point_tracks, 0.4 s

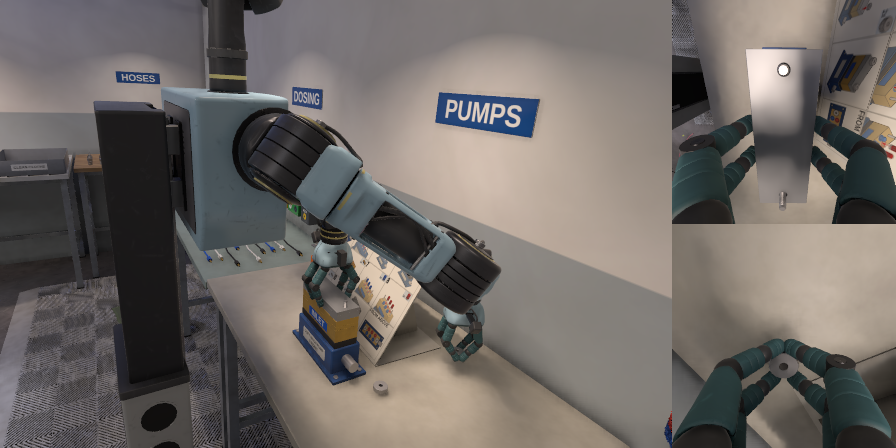R 276 289 940, -5 94 32, -100 -5 -1, 0, tips 19 -6 130, 19 7 131, -19 10 130, -19 -11 131. L -13 160 934, -6 94 33, 87 -11 48, 49, tips 18 32 130, 19 -33 131, -19 -33 131, -19 32 131. Base. Camera 1410, 5 -94 -32
0: (464.4, 303.4, 0.901)
1: (460.5, 350.0, 0.940)
2: (451.8, 349.6, 0.940)
3: (0.019, -0.006, 0.130)
4: (0.019, 0.007, 0.131)
5: (-0.019, 0.010, 0.130)
6: (-0.019, -0.011, 0.131)
10: (332.2, 244.7, 0.895)
11: (342.2, 290.8, 0.951)
12: (315.5, 296.6, 0.918)
13: (0.018, 0.032, 0.130)
14: (0.019, -0.033, 0.131)
15: (-0.019, -0.033, 0.131)
16: (-0.019, 0.032, 0.131)
base: (0.000, 0.000, 0.000)

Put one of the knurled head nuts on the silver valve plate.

0: (446.5, 284.7, 0.862)
1: (443.0, 333.4, 0.903)
2: (434.6, 334.2, 0.899)
3: (0.019, -0.002, 0.129)
4: (0.019, 0.000, 0.128)
5: (-0.019, 0.003, 0.127)
6: (-0.019, -0.003, 0.127)
10: (332.4, 239.2, 0.890)
11: (344.2, 285.4, 0.948)
12: (313.5, 291.9, 0.911)
13: (0.018, 0.038, 0.131)
14: (0.019, -0.039, 0.131)
15: (-0.019, -0.039, 0.131)
16: (-0.019, 0.038, 0.131)
